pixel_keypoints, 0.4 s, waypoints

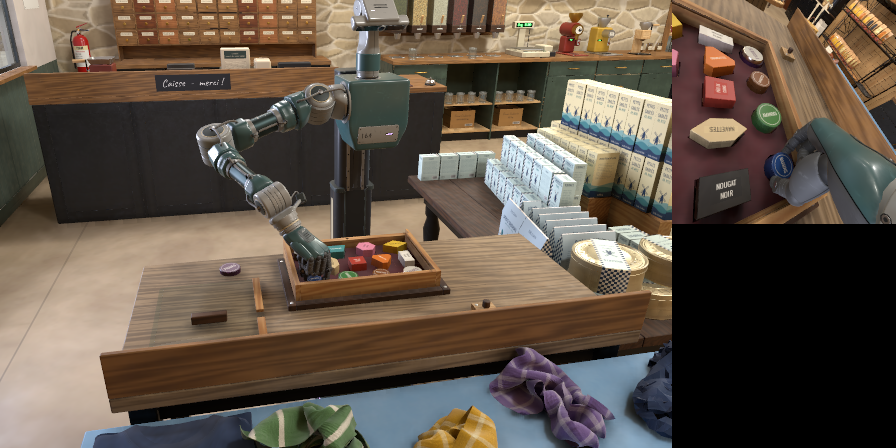R -53 135 1327, 0 91 41, 88 19 -43, 17, tips 14 25 124, 14 70 125, 6 44 63, -10 43 56, -22 42 51. Base. Camera 699, 1 -92 -40

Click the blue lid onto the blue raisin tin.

R477514500471576501485582498t500498500i500504500m500500501r500500500l501500500 B500500500
